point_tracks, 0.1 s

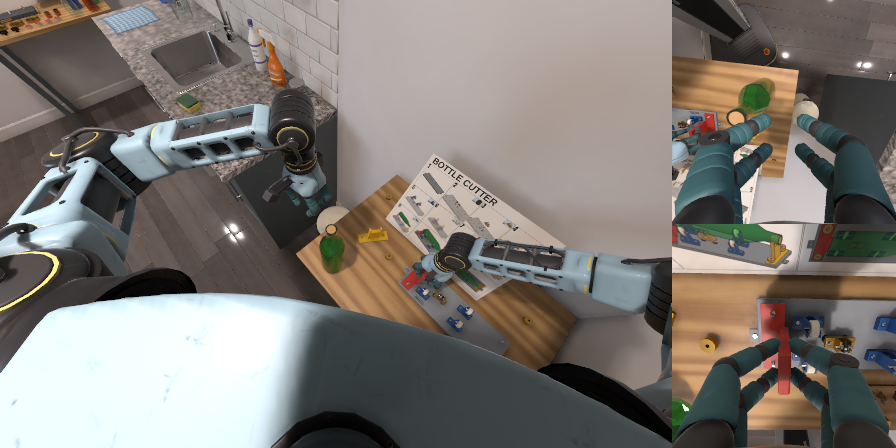R 291 163 721, 0 45 89, 68 66 -33, 5, tips 19 -10 130, 19 12 130, -19 11 130, -19 -11 130. L -64 -52 530, 0 44 90, -73 -61 30, 26, tips 18 21 131, 19 -21 131, -19 -21 131, -19 20 131. Base. Camera 804, 0 -45 -90
0: (441.0, 262.6, 0.614)
1: (422.1, 270.6, 0.725)
2: (428.5, 276.4, 0.717)
3: (0.019, -0.010, 0.130)
4: (0.019, 0.012, 0.130)
5: (-0.019, 0.011, 0.130)
6: (-0.019, -0.011, 0.130)
10: (301.2, 167.2, 0.422)
11: (301.3, 195.3, 0.536)
12: (314.7, 206.5, 0.523)
13: (0.018, 0.021, 0.131)
14: (0.019, -0.021, 0.131)
15: (-0.019, -0.021, 0.131)
16: (-0.019, 0.020, 0.131)
base: (0.000, 0.000, 0.000)

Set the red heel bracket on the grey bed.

0: (441.1, 262.7, 0.615)
1: (422.9, 271.3, 0.725)
2: (427.9, 275.8, 0.719)
3: (0.019, -0.003, 0.127)
4: (0.019, 0.000, 0.124)
5: (-0.019, 0.000, 0.125)
6: (-0.019, 0.000, 0.125)
10: (301.2, 167.2, 0.422)
11: (301.3, 195.3, 0.536)
12: (314.8, 206.6, 0.523)
13: (0.018, 0.021, 0.132)
15: (-0.019, -0.022, 0.131)
16: (-0.019, 0.021, 0.131)
